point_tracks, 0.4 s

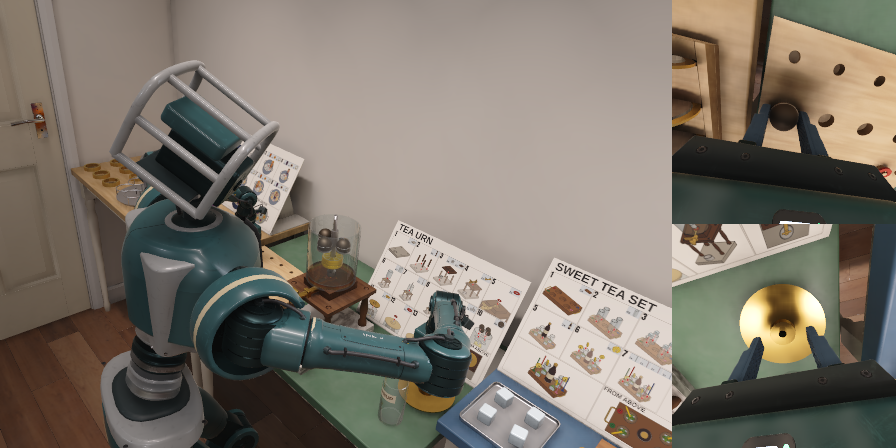R 231 367 1195, -7 89 46, 68 37 -63, 60. L -304 99 1670, -7 89 45, 69 38 -62, 38. Base. Camera 907, 7 -89 -45
0: (438.3, 335.7, 1.140)
1: (417.3, 365.3, 1.220)
2: (443.8, 384.0, 1.170)
10: (244.9, 220.8, 1.616)
11: (250.2, 255.9, 1.652)
12: (240.3, 248.8, 1.689)
base: (0.000, 0.000, 0.000)

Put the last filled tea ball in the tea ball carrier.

0: (438.2, 335.8, 1.140)
1: (417.2, 365.4, 1.220)
2: (443.8, 384.1, 1.170)
10: (244.9, 218.6, 1.612)
11: (249.8, 253.6, 1.650)
12: (240.6, 247.0, 1.684)
